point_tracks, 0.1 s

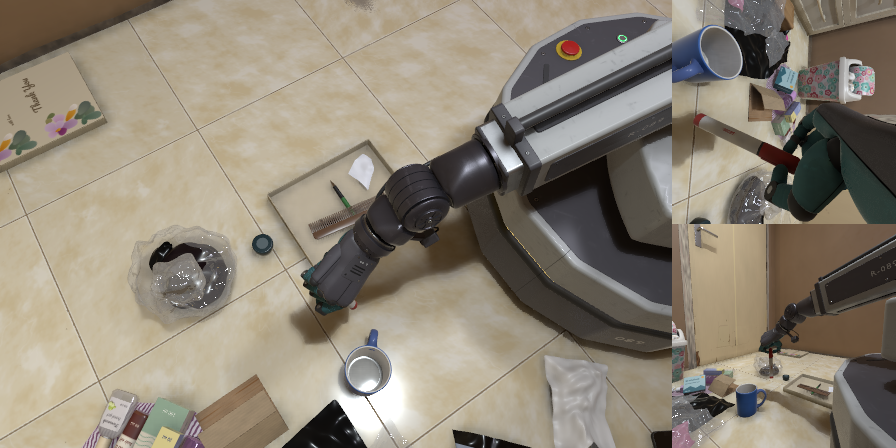R -30 90 770, -57 8 82, -30 91 -30, 0, tips 18 31 105, 19 60 104, 7 33 70, -8 29 64, -17 31 56. Camera 946, 2 -40 -92
0: (362.4, 280.6, 0.672)
1: (317.8, 273.7, 0.773)
2: (313.9, 285.6, 0.767)
3: (0.018, 0.031, 0.105)
4: (0.019, 0.060, 0.104)
5: (0.007, 0.033, 0.070)
6: (-0.008, 0.029, 0.064)
7: (-0.017, 0.031, 0.056)

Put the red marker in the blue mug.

0: (376.1, 312.8, 0.652)
1: (323.7, 304.8, 0.748)
2: (321.1, 317.6, 0.742)
3: (0.017, 0.038, 0.100)
4: (0.022, 0.047, 0.096)
5: (0.007, 0.033, 0.069)
6: (-0.009, 0.029, 0.063)
7: (-0.016, 0.031, 0.057)
